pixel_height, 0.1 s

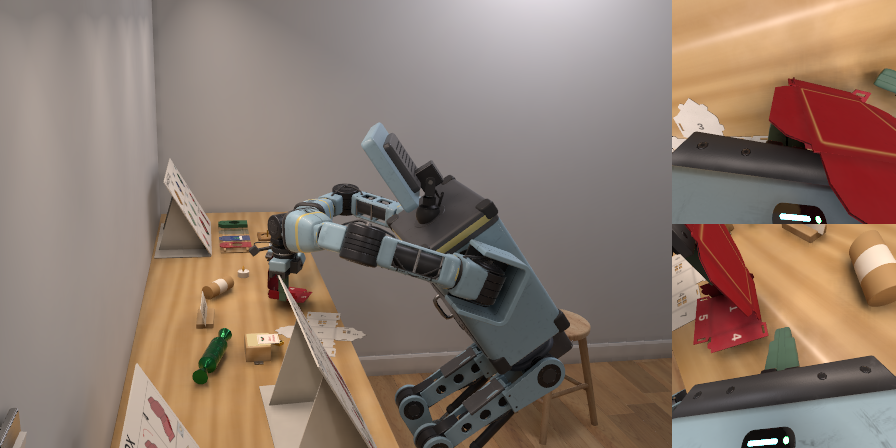R -161 761 1969, -28 62 -73, -93 0 36, 0. L -126 749 1843, 0 100 1, 26 -1 96, 0. Base. Camera 789, 1 28 96, 100 -3 0

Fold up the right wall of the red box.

R277281032500502500500 L282290056500500500501 B500500500
